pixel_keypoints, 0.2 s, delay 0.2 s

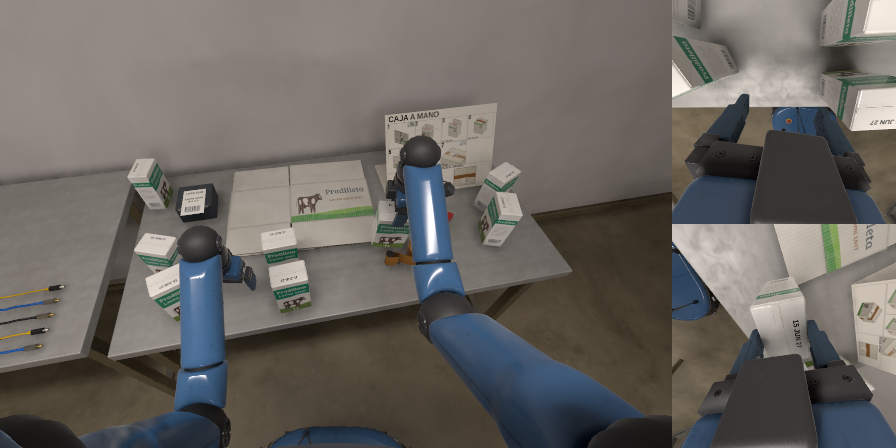R 163 -34 826, -3 47 88, 5 -88 47, 63. L -262 151 792, -2 50 87, 100 1 1, 94. Base. Head 0 52. Camera 880, 0 -62 -78

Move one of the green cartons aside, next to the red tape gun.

R622435488609493494607457487 L381561498418589499373588499 B500500500
